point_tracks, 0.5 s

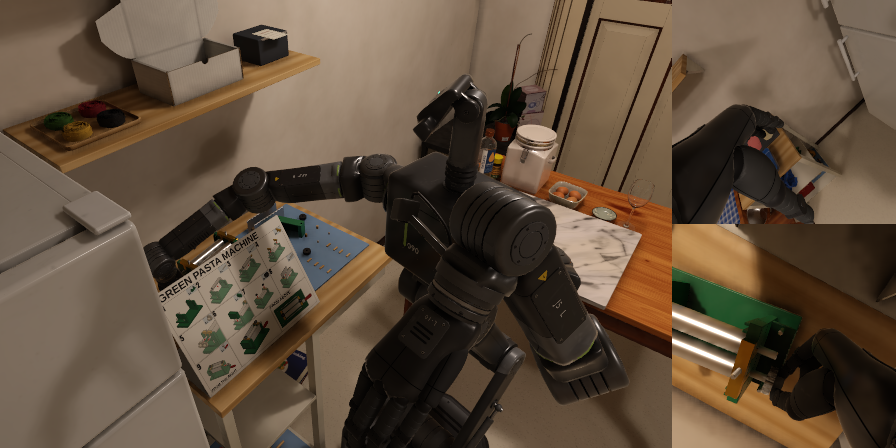R -474 163 1437, -43 -3 90, 49 83 26, 4, tips 15 34 124, 16 60 125, 7 45 63, -10 43 56, -22 42 51. L 64 193 518, 2 79 61, 77 -40 49, 96, tips 15 12 123, 21 -106 124, 4 -106 125, -13 -107 122, -28 -104 102. Base. Camera 1090, -2 -79 -61
0: (180.6, 284.0, 1.329)
1: (172.4, 275.1, 1.434)
2: (177.0, 281.5, 1.440)
3: (0.015, 0.034, 0.124)
4: (0.016, 0.060, 0.125)
5: (0.007, 0.045, 0.063)
6: (-0.010, 0.043, 0.056)
7: (-0.022, 0.042, 0.051)
10: (401.9, 329.3, 0.445)
11: (431.4, 373.8, 0.547)
12: (353.7, 437.3, 0.489)
13: (0.015, 0.012, 0.123)
14: (0.021, -0.106, 0.124)
15: (0.004, -0.106, 0.125)
16: (-0.013, -0.107, 0.122)
17: (-0.028, -0.104, 0.102)
base: (0.000, 0.000, 0.000)

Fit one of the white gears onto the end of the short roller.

0: (183.8, 281.2, 1.337)
1: (175.8, 273.0, 1.443)
2: (179.6, 278.5, 1.448)
3: (0.017, 0.044, 0.121)
4: (0.017, 0.051, 0.122)
5: (0.007, 0.044, 0.063)
7: (-0.021, 0.041, 0.051)
10: (402.1, 329.4, 0.445)
11: (431.5, 374.1, 0.547)
12: (353.7, 437.5, 0.489)
